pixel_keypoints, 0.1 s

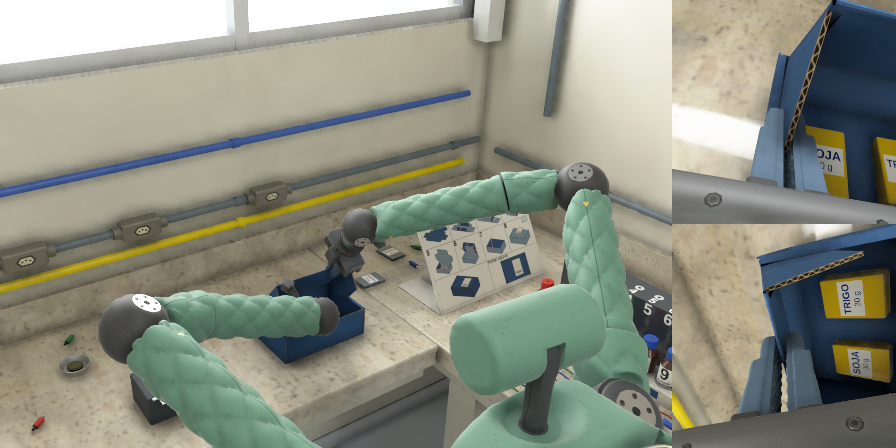R -10 118 1866, -32 53 78, 46 81 -36, 6. L -142 232 1794, -51 12 85, 82 -23 53, 4. Base. Camera 1121, 1 -89 -45

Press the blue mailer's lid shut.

R511533502494565501496573502 L465637500448635501436641498 B500500500
